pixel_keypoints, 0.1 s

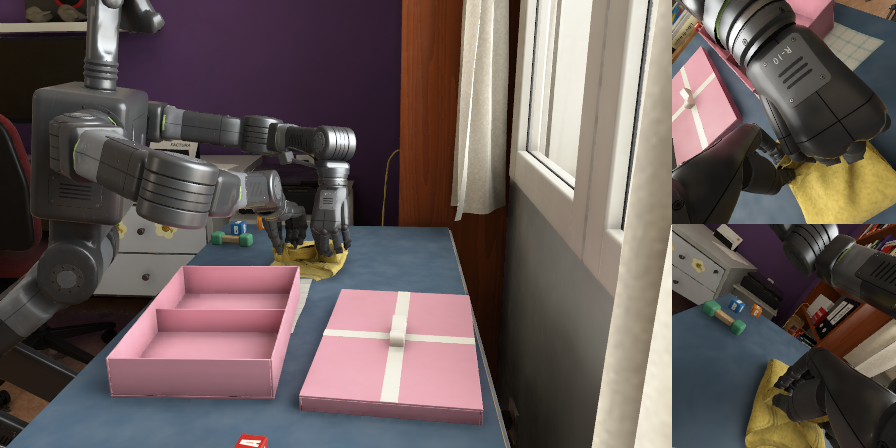R -118 46 1316, 7 85 52, 24 -53 82, 2, tips 16 36 125, 22 54 127, 3 52 128, -13 47 122, -27 49 109. L -19 51 1294, 10 76 65, 19 -65 73, 0, tips 16 -38 125, 23 -52 126, 8 -51 126, -12 -47 121, -28 -49 109. Base. Camera 469, -1 -96 -28

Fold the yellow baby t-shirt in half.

R438458501443532503445527499t505543476i496473487m502483491r500499500l499501500 L483469500t504456475i495526487m496513493r500500500l500500500 B500500500
